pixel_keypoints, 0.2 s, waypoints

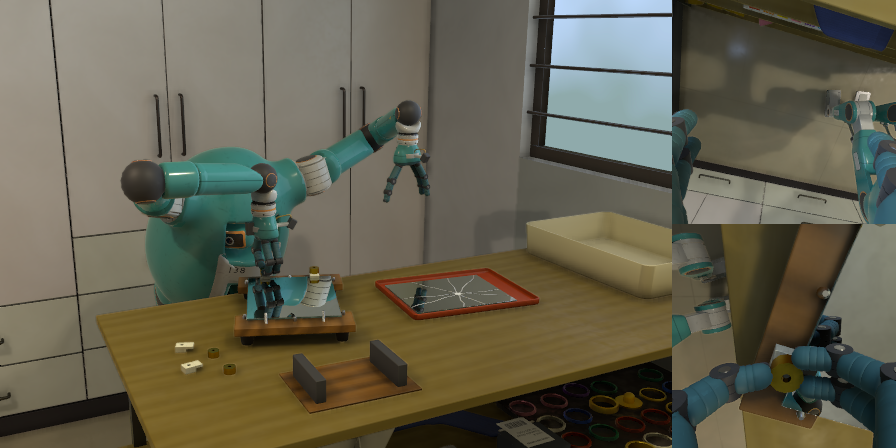R -171 119 1815, 1 97 25, 47 22 -85, 15, tips 0 -17 129, 12 13 130, -12 17 131. L 204 -88 2169, 0 97 26, -79 16 -59, 126, tips 0 75 145, 12 -74 147, -12 -74 147. Base. Camera 640, 0 -97 -26

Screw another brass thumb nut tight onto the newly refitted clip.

R427500500429569497428573503t500516490i500485492m500482491 L570393500 B500500500
